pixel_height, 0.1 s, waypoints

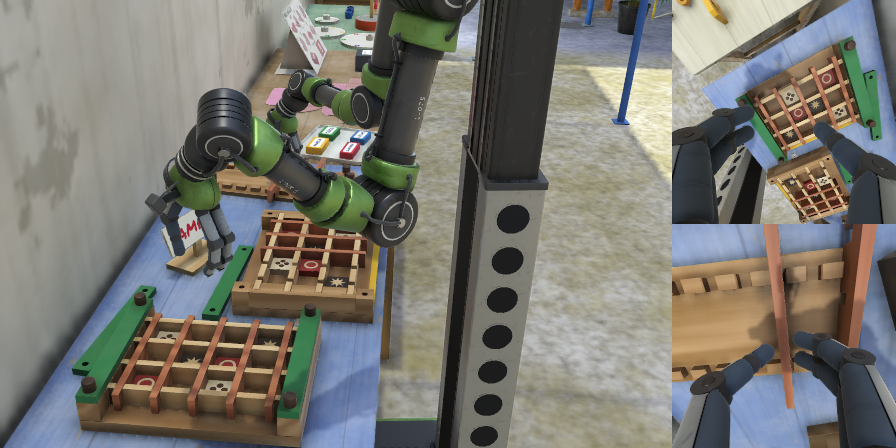R -145 826 1942, 0 100 1, 97 0 -24, 19, tips 0 -19 146, 12 17 147, -12 17 147. L -207 565 961, -3 100 -1, -78 -1 62, 59, tips 0 39 146, 12 -38 147, -12 -38 147. Base. Camera 914, 0 47 88, 100 -1 0

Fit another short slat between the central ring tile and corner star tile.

R282159086500500500501t500500500i500499499m500499499 L196252351499500500501t500500500i500499500m500499500 B501510500
